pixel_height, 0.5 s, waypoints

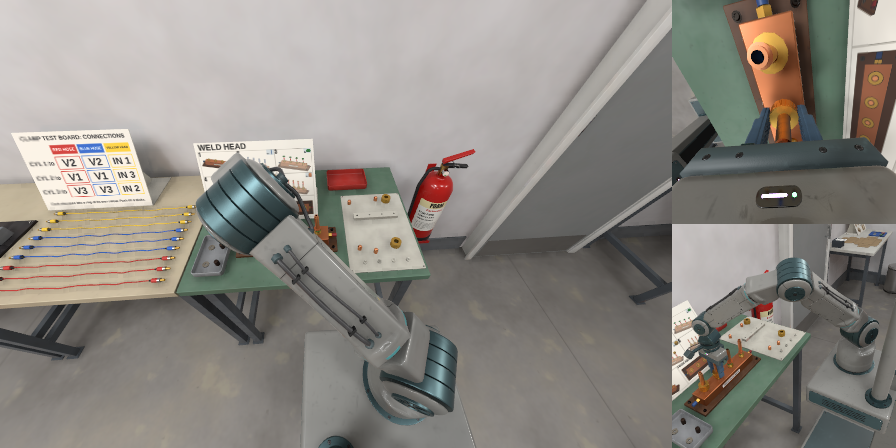R -214 603 486, 0 100 0, 3 0 100, 37. Base. Head -2 50. Camera 677, 0 76 65, 100 0 0

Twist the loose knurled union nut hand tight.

R273229074501453500515 B500500500 E501500
